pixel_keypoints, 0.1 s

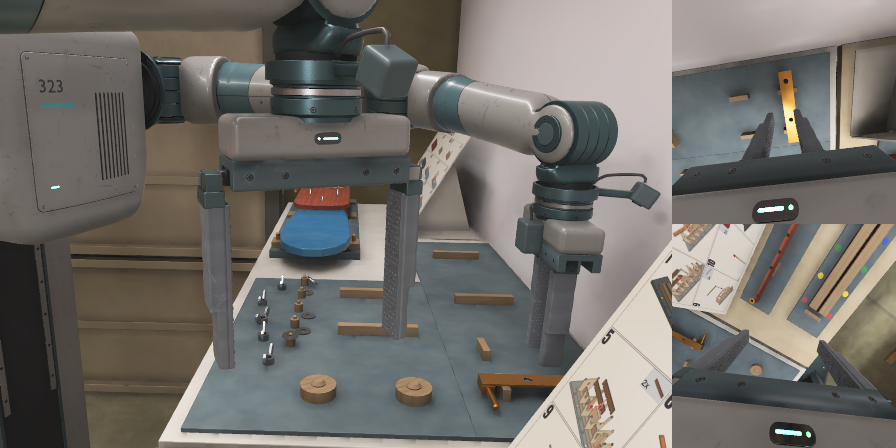R -17 84 424, -2 97 24, -93 8 -37, 128. L 254 150 669, -3 97 25, -2 25 -97, 36. Base. Camera 360, 2 -97 -24

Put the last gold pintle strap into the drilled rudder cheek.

R479431500 L726548479722708478706675480 B500500500
